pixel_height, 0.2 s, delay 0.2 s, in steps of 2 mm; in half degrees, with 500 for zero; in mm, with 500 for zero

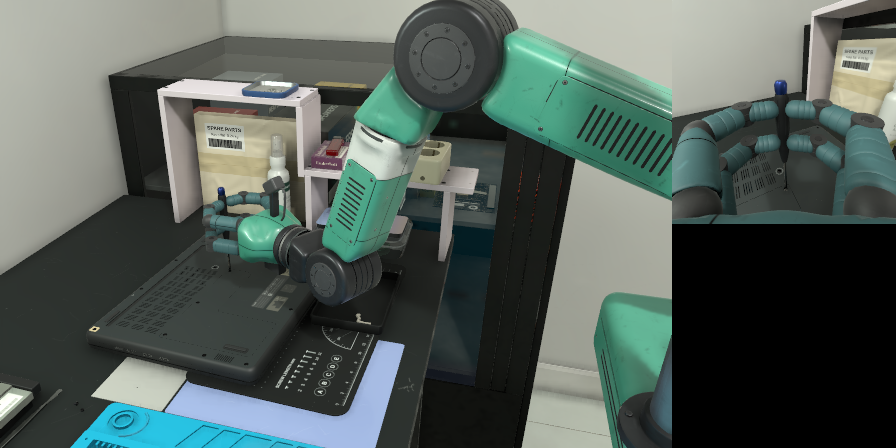R -173 373 806, -73 0 69, 69 0 73, 5, tips 18 -11 130, 18 9 130, -18 10 129, -18 -11 130. Camera 1280, 0 44 90, 100 0 0

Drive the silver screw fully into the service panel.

R222212453499536500495t501510493i499482486m499481486r499521485
